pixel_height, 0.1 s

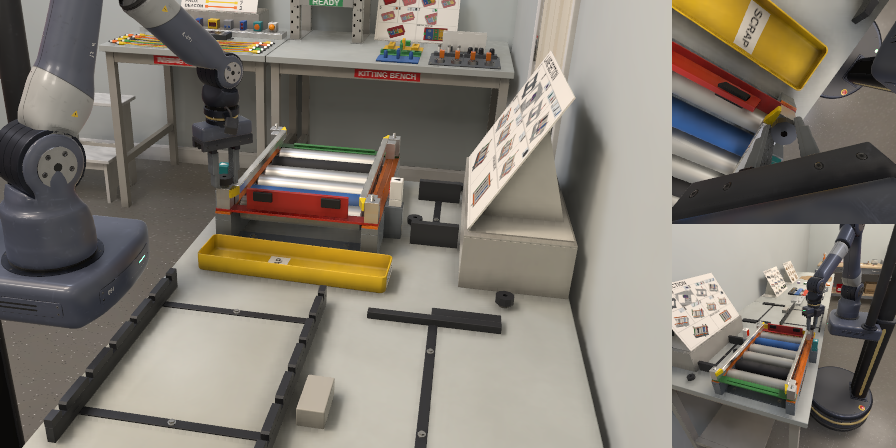R -212 526 1357, 0 100 0, -79 0 -61, 31. Base. Camera 666, 1 42 91, 100 -3 0

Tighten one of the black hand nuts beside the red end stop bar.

R223178141500528500469
